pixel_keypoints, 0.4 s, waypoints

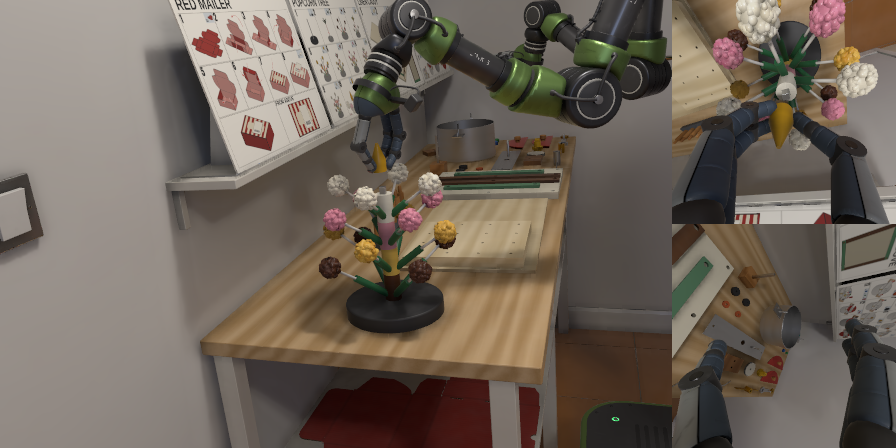R 507 -437 1916, -38 33 87, -37 -91 19, 126, tips 0 -75 146, 12 74 147, -12 74 147. L 72 -108 1098, 4 90 43, -71 33 -63, 15, tips 0 16 144, 12 -16 146, -12 -17 146. Base. Camera 507, -12 -95 -29

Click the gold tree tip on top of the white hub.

R690251500i500500500m500500500 L541317498538421502545416493t500478490i500521491m500522490
